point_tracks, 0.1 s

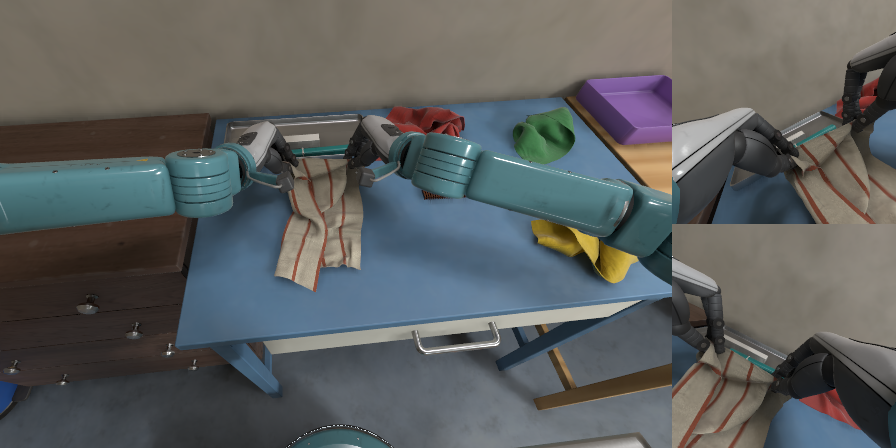R 31 -118 576, -40 28 87, -9 -96 26, 0, tips 15 41 125, 23 51 126, 4 47 125. L -86 -108 570, 34 23 91, 9 96 -27, 0, tips 16 -41 125, 25 -49 125, 4 -45 125. Base. Head -6 54. Camera 1261, 0 -58 -81
0: (388.1, 122.1, 0.471)
1: (352.6, 163.7, 0.573)
2: (351.4, 153.8, 0.578)
3: (0.015, 0.041, 0.125)
4: (0.023, 0.051, 0.126)
5: (0.004, 0.047, 0.125)
10: (247.8, 130.7, 0.460)
11: (287.5, 168.4, 0.567)
12: (287.0, 158.4, 0.572)
13: (0.016, -0.041, 0.125)
14: (0.025, -0.049, 0.125)
15: (0.004, -0.045, 0.125)
base: (0.000, 0.000, 0.000)
head: (-0.100, 0.948)

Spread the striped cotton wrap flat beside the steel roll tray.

0: (384.7, 126.2, 0.497)
1: (351.3, 163.9, 0.600)
2: (350.2, 154.3, 0.604)
3: (0.017, 0.060, 0.118)
4: (0.020, 0.039, 0.121)
5: (0.005, 0.042, 0.122)
10: (251.6, 134.7, 0.485)
11: (289.0, 168.6, 0.593)
12: (288.5, 158.9, 0.598)
13: (0.017, -0.059, 0.118)
14: (0.019, -0.037, 0.121)
15: (0.005, -0.040, 0.122)
